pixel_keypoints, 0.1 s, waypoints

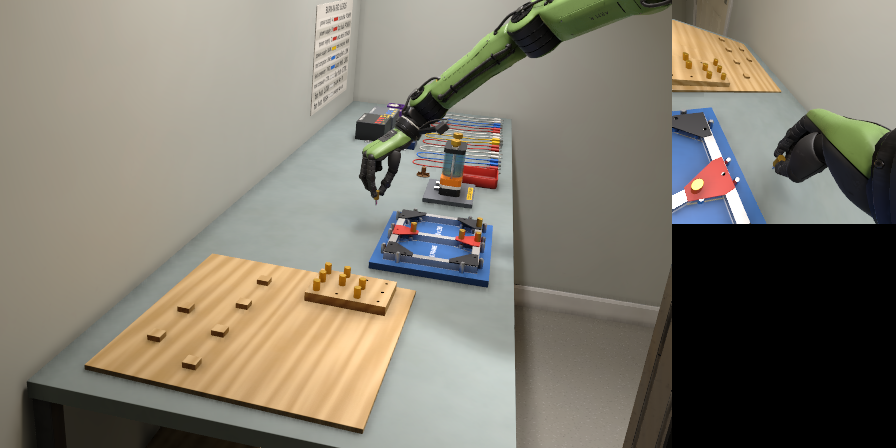R 94 -76 1560, -10 95 31, -94 1 -34, 1, tips 14 39 124, 24 59 127, 6 52 124, -10 43 56. Base. Camera 592, 7 -93 -36

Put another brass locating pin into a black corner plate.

R570365529566441529560442530t503513495i497487495m500499500r500499501 B500500499
